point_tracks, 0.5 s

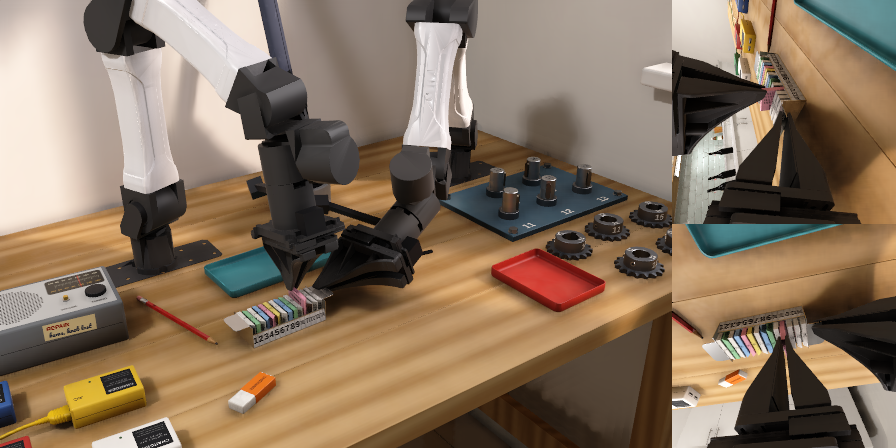R -60 76 984, 16 94 29, 82 -29 49, 5. L -20 83 1015, -59 68 -44, 29 69 67, 6. Camera 1347, -3 -90 -44
0: (273.3, 193.8, 0.949)
1: (281.8, 283.2, 0.978)
2: (297.7, 277.1, 0.990)
10: (370.3, 223.9, 1.067)
11: (323.4, 289.4, 1.023)
12: (317.5, 277.3, 1.006)

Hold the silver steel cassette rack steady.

0: (267.9, 198.4, 0.966)
1: (282.3, 287.2, 0.987)
2: (295.1, 282.2, 0.996)
10: (370.4, 223.8, 1.068)
11: (323.3, 288.9, 1.023)
12: (317.8, 277.6, 1.007)
